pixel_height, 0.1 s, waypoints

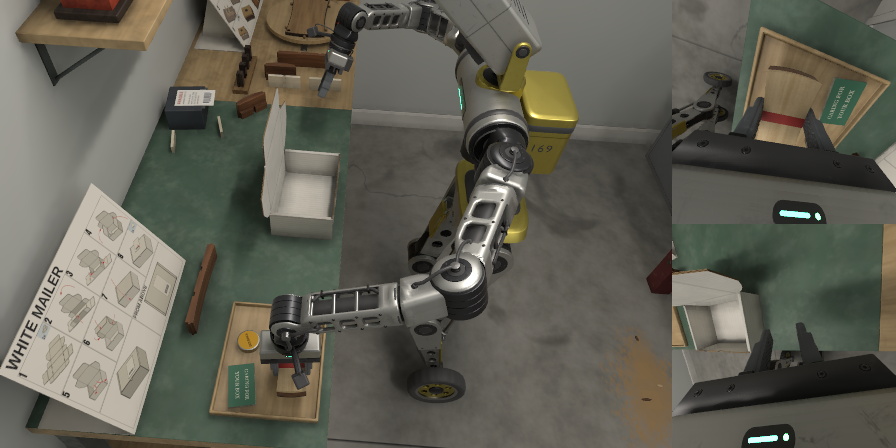R -6 901 1226, -35 89 -29, -2 31 95, 34. L -53 1007 454, 0 100 0, -100 0 -5, 52. Base. Camera 1082, 3 77 64, 100 -4 0

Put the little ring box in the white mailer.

R321089181501500500500 L291356085500512500496 B501500500
